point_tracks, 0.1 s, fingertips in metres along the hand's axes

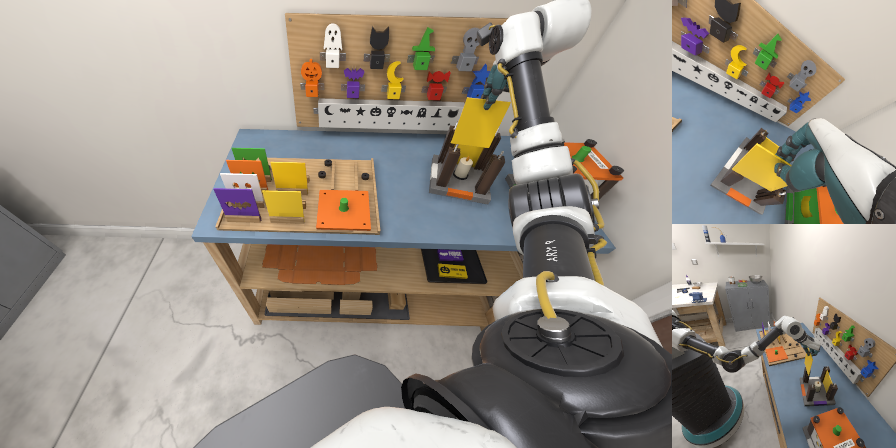R 377 -301 677, -1 58 81, 24 -79 57, 0, tips 15 40 123, 23 51 126, 7 52 124, -10 40 59, -21 38 54. Base. Head -29 49. Camera 642, 1 -63 -78
0: (512.9, 48.5, 0.579)
1: (486.9, 103.9, 0.671)
2: (486.3, 99.6, 0.683)
3 thumb: (0.015, 0.040, 0.123)
4 index: (0.023, 0.051, 0.126)
5 middle: (0.007, 0.052, 0.124)
6 ring: (-0.010, 0.040, 0.059)
7 little: (-0.021, 0.038, 0.054)
base: (0.000, 0.000, 0.000)
head: (-0.499, 0.851)

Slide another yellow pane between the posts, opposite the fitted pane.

0: (526.8, 50.8, 0.589)
1: (499.6, 105.3, 0.680)
2: (498.9, 101.0, 0.692)
3 thumb: (0.020, 0.072, 0.106)
4 index: (0.018, 0.032, 0.115)
5 middle: (0.005, 0.038, 0.116)
7 little: (-0.020, 0.038, 0.054)
head: (-0.500, 0.848)
